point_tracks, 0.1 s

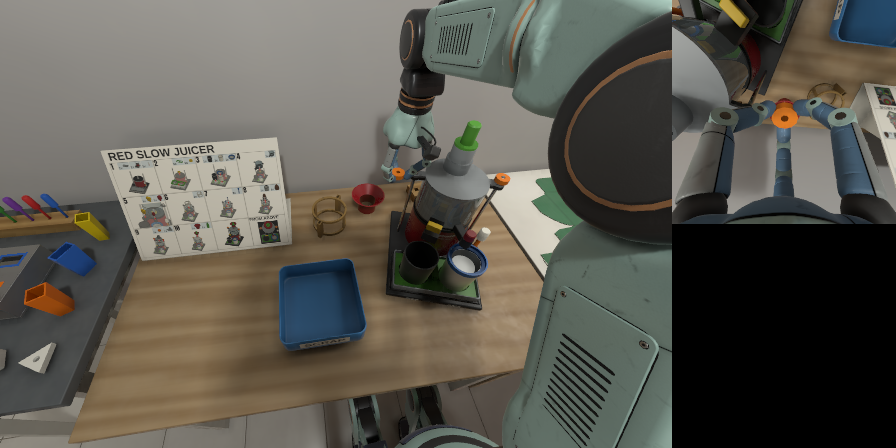R 138 -115 582, 0 62 78, -96 -21 17, 23, tips 0 -19 146, 17 10 146, -17 9 146. Base. Head -8 51. Camera 644, 0 -63 -78
0: (409.6, 121.3, 0.488)
1: (407.1, 173.1, 0.579)
2: (387.8, 169.6, 0.586)
3: (0.000, -0.019, 0.146)
4: (0.017, 0.010, 0.146)
5: (-0.017, 0.009, 0.146)
base: (0.000, 0.000, 0.000)
head: (-0.139, 0.890)

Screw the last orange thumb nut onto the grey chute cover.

0: (415.1, 111.8, 0.480)
1: (408.4, 165.0, 0.572)
2: (395.3, 163.8, 0.574)
3: (0.000, -0.007, 0.141)
4: (0.001, 0.001, 0.138)
5: (-0.002, 0.001, 0.138)
head: (-0.136, 0.890)
